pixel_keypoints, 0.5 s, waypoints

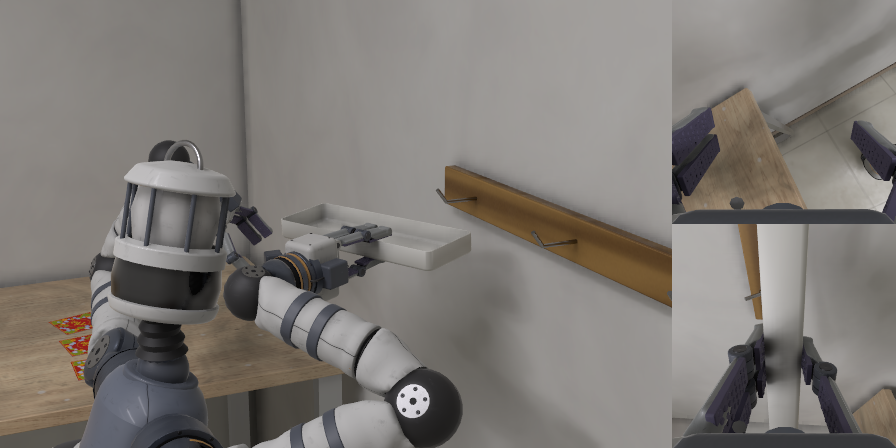R 51 31 1438, 69 -24 68, 5 96 29, 28. L -136 58 1780, 62 71 34, -8 48 -87, 120. Camera 1667, -1 -96 -27

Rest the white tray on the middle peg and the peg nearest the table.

R493491444568438431570485431 L377475500
